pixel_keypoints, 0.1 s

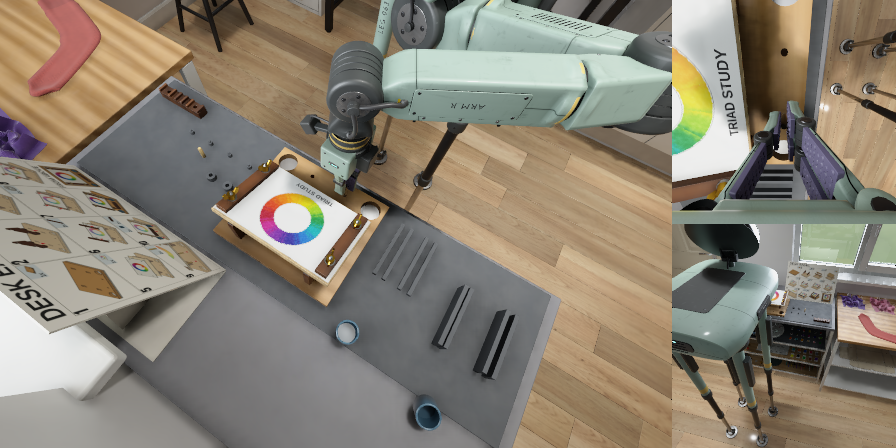R 14 -78 600, -5 38 92, 54 -77 34, 6. Base. Camera 1375, 5 -38 -92

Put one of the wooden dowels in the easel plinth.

R511386510503446510508435506
